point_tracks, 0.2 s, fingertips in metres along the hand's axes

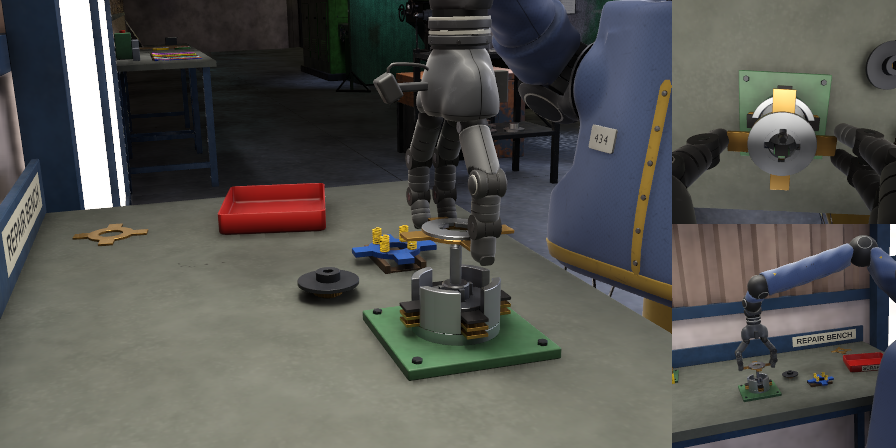R 122 0 808, 2 96 26, -23 -25 94, 110, tips 0 -70 177, 15 63 178, -15 63 178. Base. Camera 347, -4 -96 -27
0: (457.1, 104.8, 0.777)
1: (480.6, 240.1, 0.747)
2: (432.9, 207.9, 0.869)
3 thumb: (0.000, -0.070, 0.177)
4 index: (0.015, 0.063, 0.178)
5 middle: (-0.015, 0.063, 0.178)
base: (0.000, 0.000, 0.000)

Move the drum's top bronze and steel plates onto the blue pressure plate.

0: (451.3, 84.4, 0.790)
1: (467.5, 214.8, 0.767)
2: (433.4, 189.1, 0.877)
3 thumb: (0.000, -0.060, 0.178)
4 index: (0.015, 0.054, 0.178)
5 middle: (-0.015, 0.054, 0.178)
